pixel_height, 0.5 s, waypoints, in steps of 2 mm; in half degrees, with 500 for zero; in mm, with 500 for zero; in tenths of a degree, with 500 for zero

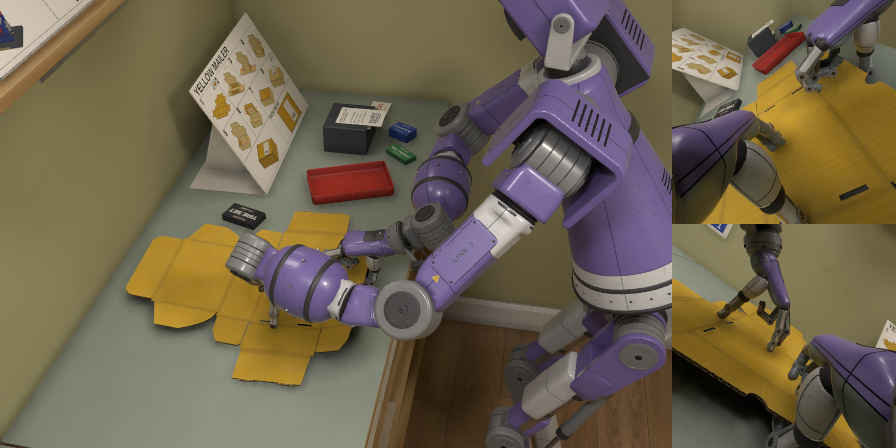R -25 1088 1226, -38 92 7, -90 -39 17, 28, tips 16 17 107, 16 77 107, 6 44 75, -10 40 66. L -156 1082 1154, 0 100 -2, -8 -2 -100, 95, tips 15 8 124, 23 -102 125, 6 -102 125, -10 -40 66. Base. Camera 1921, -2 61 79, 100 4 0

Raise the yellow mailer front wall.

R344277416500500500499t500500500i499500500m500500500r500500500 L278308410500500499501t500500500i500500500m500499500r500501499 B500500500
